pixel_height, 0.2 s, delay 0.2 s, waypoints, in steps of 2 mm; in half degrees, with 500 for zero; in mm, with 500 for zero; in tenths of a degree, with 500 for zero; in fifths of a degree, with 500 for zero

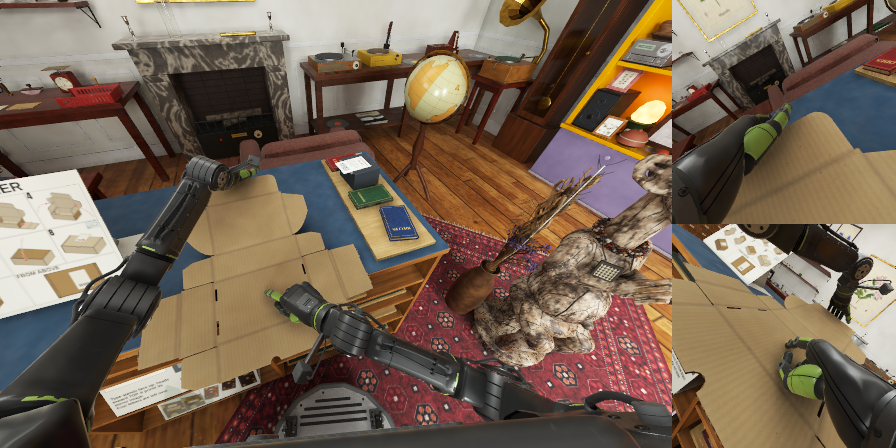R -118 572 231, -33 91 24, -70 -41 59, 0, tips 32 78 94, 29 119 117, 5 40 64, -10 38 59, -22 37 55. L -278 463 569, 16 97 20, 32 14 -94, 0, tips 64 -96 79, 22 -68 98, 5 -71 104, -12 -66 99, -31 -59 85. Base. Head -4 47. Camera 1393, 0 73 68, 100 0 0

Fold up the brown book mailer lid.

R290310407499500498500t500500500i500488504m500500500r500500501l500500500 L243183501499500500500t500500500i500500500m500500500r500500500l500500500 B500501500 E503499
